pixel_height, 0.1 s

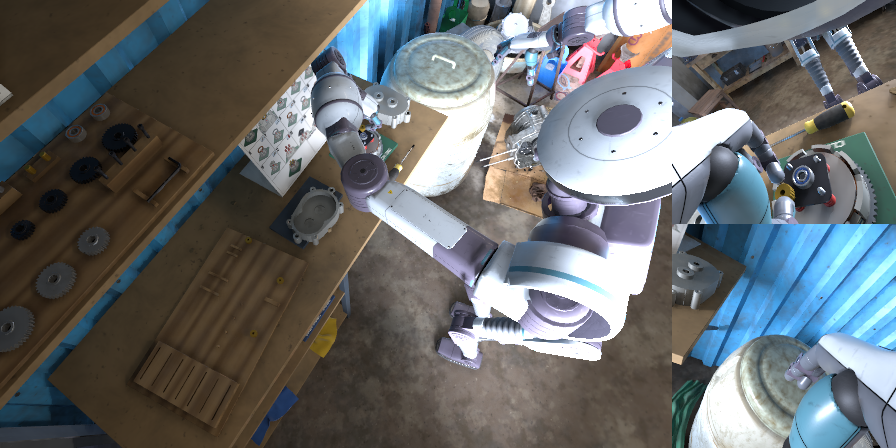R 561 1033 1072, 1 100 0, -68 0 73, 119, tips 21 -14 152, 30 130 154, 6 130 155. L 37 1089 893, 1 100 0, -94 1 33, 9, tips 26 -38 133, 26 -78 135, 9 -56 79. Base. Camera 1185, -5 90 43, 100 5 0

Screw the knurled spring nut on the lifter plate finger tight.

R512069151t500500500 L362125098500464500500t500500500i500499500m500500507
